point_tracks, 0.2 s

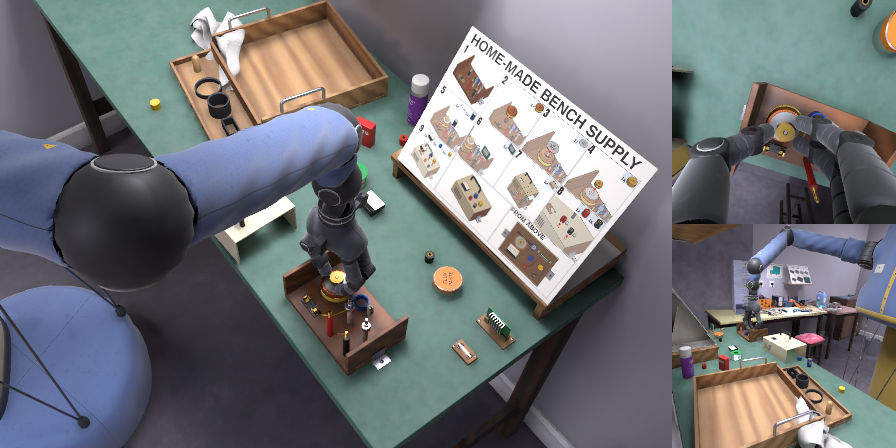R 0 90 1286, -1 59 80, 79 50 -36, 24, tips 0 -24 176, 15 22 179, -15 22 178. Base. Camera 1159, 0 -59 -80
0: (335.3, 234.5, 1.190)
1: (325.3, 266.9, 1.294)
2: (344.6, 279.7, 1.278)
3: (0.000, -0.024, 0.176)
4: (0.015, 0.022, 0.179)
5: (-0.015, 0.022, 0.178)
base: (0.000, 0.000, 0.000)

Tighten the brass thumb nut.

0: (335.4, 234.3, 1.191)
1: (327.5, 268.1, 1.294)
2: (342.5, 278.1, 1.281)
3: (0.000, -0.019, 0.176)
4: (0.015, 0.016, 0.177)
5: (-0.015, 0.017, 0.178)
